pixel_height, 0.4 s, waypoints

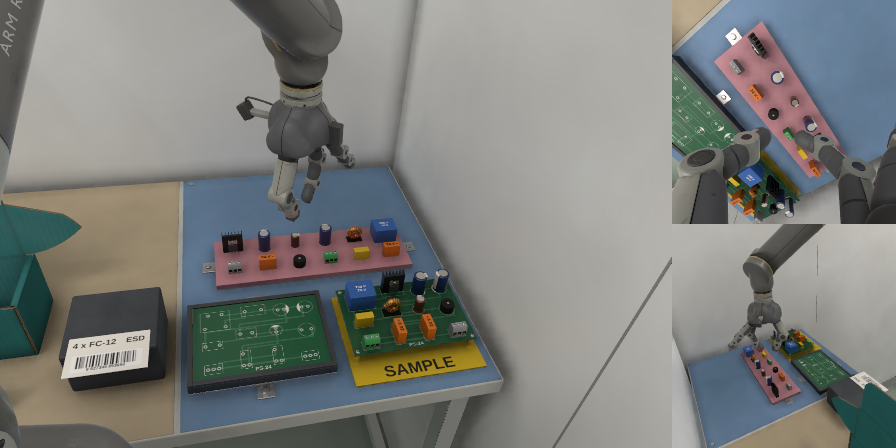R -29 496 678, 1 100 2, 43 -2 90, 27, tips 0 -28 175, 30 124 158, 0 23 177, -30 124 158. Base. Camera 633, 4 63 78, 100 -6 0

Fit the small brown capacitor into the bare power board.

R297194136501506500483t500510497i500498502m500486496r500498502 B500500500
